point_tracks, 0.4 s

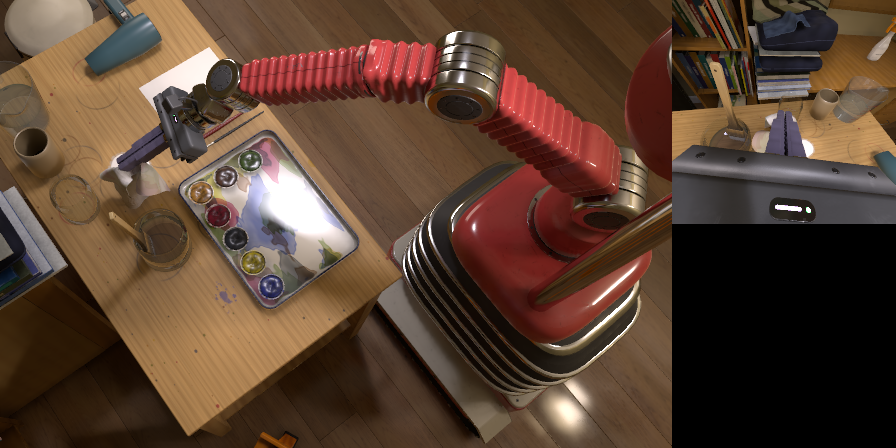R -393 -115 1296, -81 45 39, -36 -89 28, 2. Camera 2126, 7 -32 -94
0: (171.1, 129.6, 1.249)
1: (127.0, 166.6, 1.293)
2: (123.9, 156.6, 1.299)

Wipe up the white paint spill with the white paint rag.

0: (171.1, 129.6, 1.249)
1: (126.9, 166.2, 1.293)
2: (124.0, 157.0, 1.299)
